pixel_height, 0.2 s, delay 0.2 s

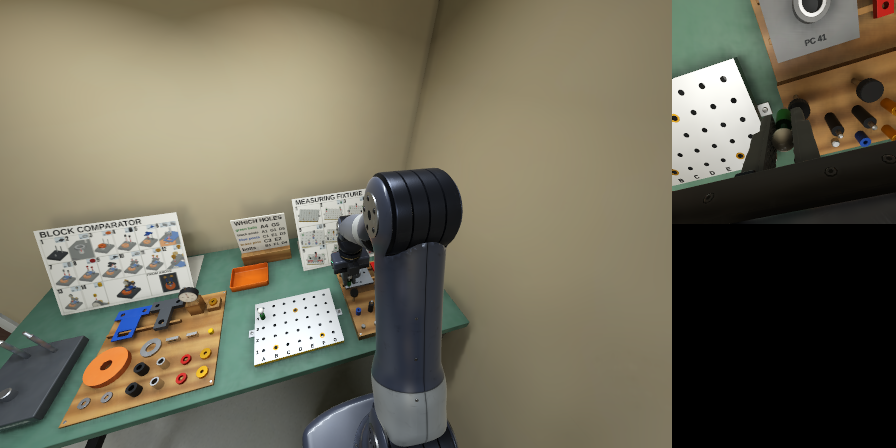R 44 605 472, 1 100 -1, 97 -1 26, 17. Base. Camera 706, 0 61 79, 100 0 0

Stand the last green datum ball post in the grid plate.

R325282066500500501483 B500500500
